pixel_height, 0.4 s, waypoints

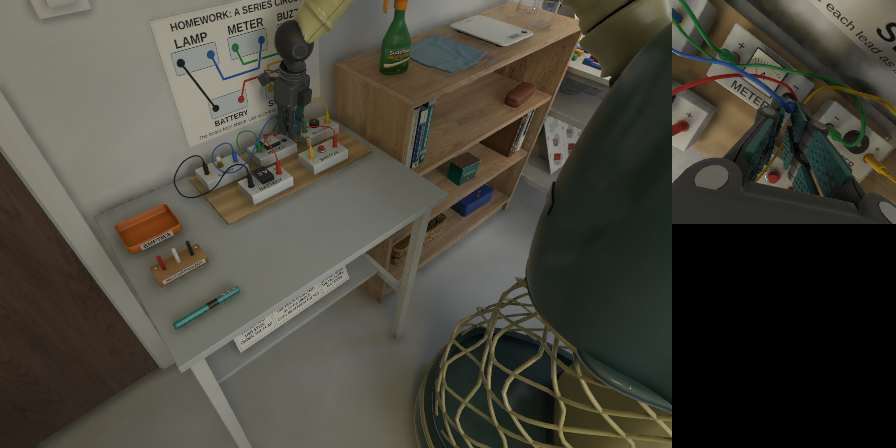R -121 566 903, -13 99 7, 51 1 86, 10. Base. Camera 647, 0 72 70, 100 0 0

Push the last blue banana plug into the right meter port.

R289127081500500500490 B500500500
